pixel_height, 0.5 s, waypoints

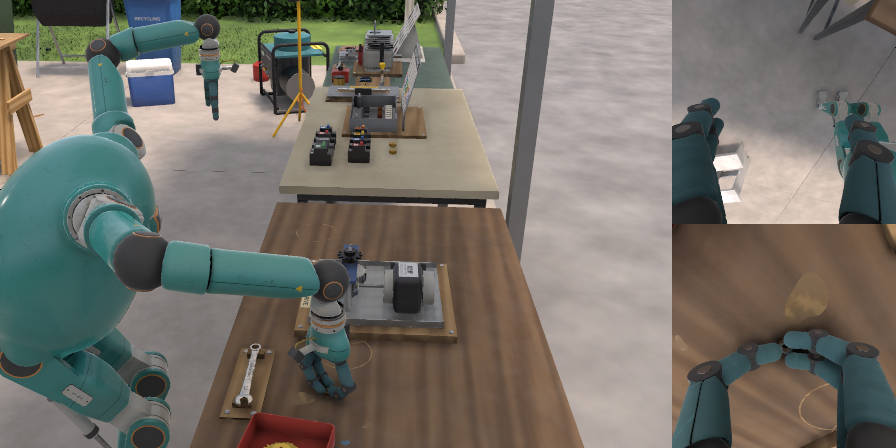R -14 825 1002, 0 100 0, -68 0 73, 2, tips 0 -11 129, 12 8 131, -12 8 131. L -364 591 2012, 0 100 0, 23 0 -97, 126, tips 0 75 145, 12 -74 147, -12 -74 147. Base. Camera 829, 0 44 90, 100 0 0

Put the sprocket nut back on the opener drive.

R327387013500500500498t500504497i500495497m500496497 L213107237
